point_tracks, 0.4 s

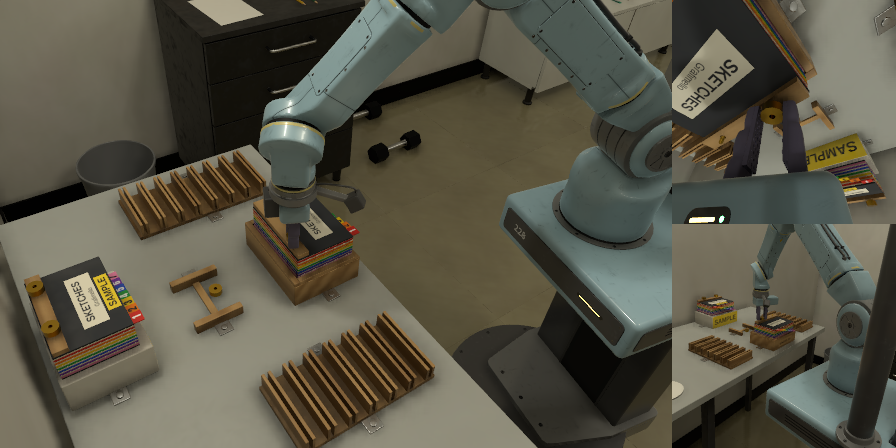R -66 22 910, -5 74 67, 16 67 -72, 20. Base. Camera 1507, 5 -74 -67
0: (292.3, 176.0, 0.829)
1: (290.8, 228.5, 0.924)
2: (293.5, 246.5, 0.895)
base: (0.000, 0.000, 0.000)

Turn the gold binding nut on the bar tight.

0: (286.4, 175.2, 0.830)
1: (294.0, 231.0, 0.920)
2: (280.4, 242.2, 0.900)
